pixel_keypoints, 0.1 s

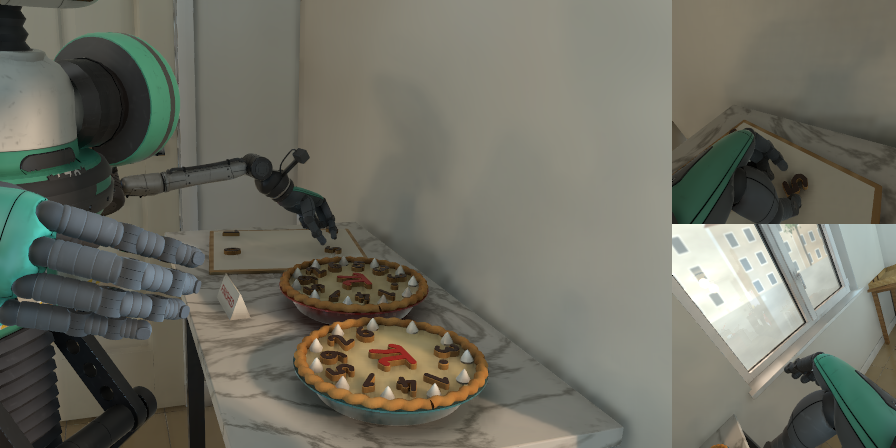R -139 18 468, 62 22 75, 75 13 -65, 96, tips 15 -12 123, 21 106 124, 4 106 125, -13 107 122, -28 104 102. L -19 27 1520, 44 90 -3, -49 21 -85, 19, tips 15 -23 124, 15 -70 125, 6 -43 74, -10 -41 66, -22 -39 59. Base. Camera 473, 3 -96 -27

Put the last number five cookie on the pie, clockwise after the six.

R125477500 L468445500487522498497514502t499499500i500501500m500500499r500500500l501500500 B500500500
